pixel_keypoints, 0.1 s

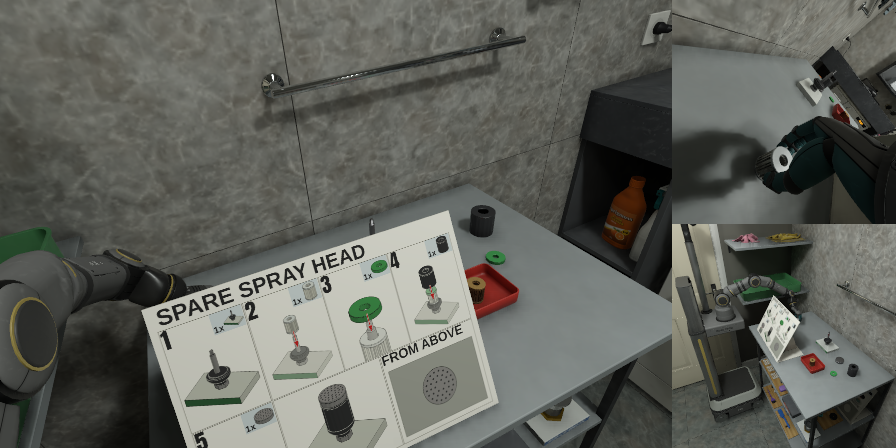R -226 189 742, 11 83 55, 86 -36 37, 31, tips 13 18 105, 18 61 105, 3 61 105. Base. Camera 575, -10 -83 -55

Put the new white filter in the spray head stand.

R362575500373651505389640495t504535486i499477492m501487496 B500500500
